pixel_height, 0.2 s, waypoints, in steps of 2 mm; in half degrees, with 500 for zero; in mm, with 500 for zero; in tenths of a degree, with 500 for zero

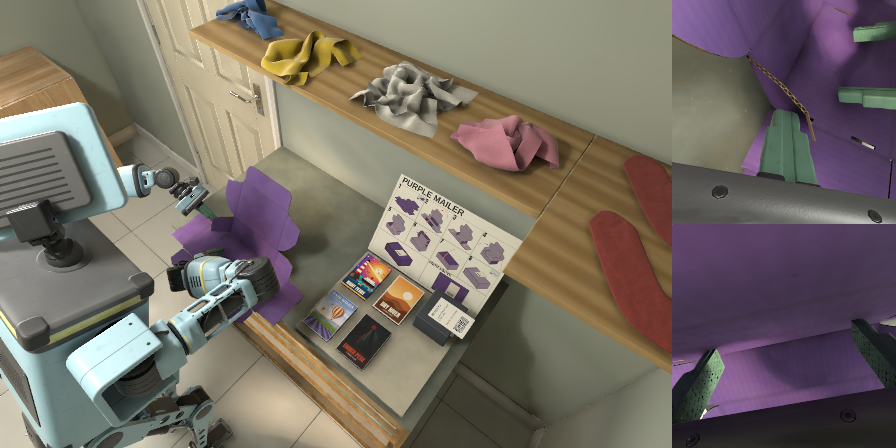R -350 1157 752, 54 53 65, -77 0 64, 110. L -430 1111 899, 70 61 -37, -46 -1 -89, 0. Base. Camera 2015, 0 79 62, 100 -1 0

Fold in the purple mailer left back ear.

R232261423497500502500 L217223452495510492500 B500500500
